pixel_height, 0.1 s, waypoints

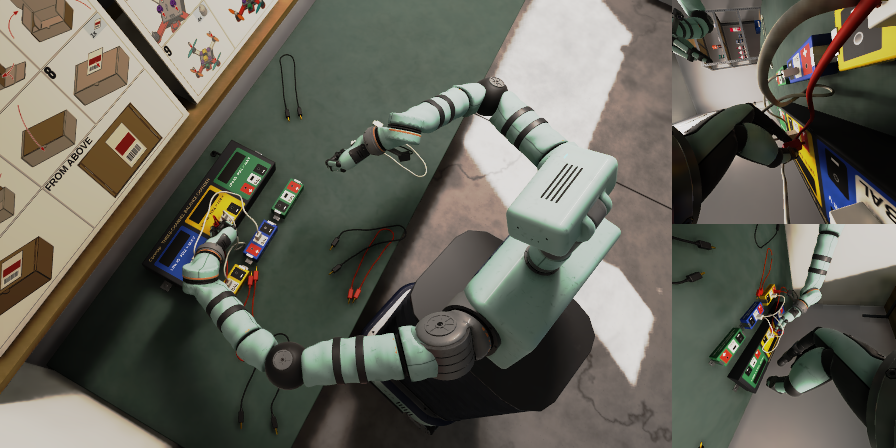R 83 1120 616, -47 77 44, -68 0 -73, 10, tips 12 23 105, 13 56 106, 6 36 62. L -198 1263 489, -42 64 65, -80 8 -60, 1, tips 12 -30 104, 13 -50 106, 5 -38 53. Base. Camera 1333, 7 93 37, 100 -8 0

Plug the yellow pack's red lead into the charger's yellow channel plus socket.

R333157214500500500501t499500501i500500500m500500500 L216228061499500502499t502489497i502511496m500500501 B500500500
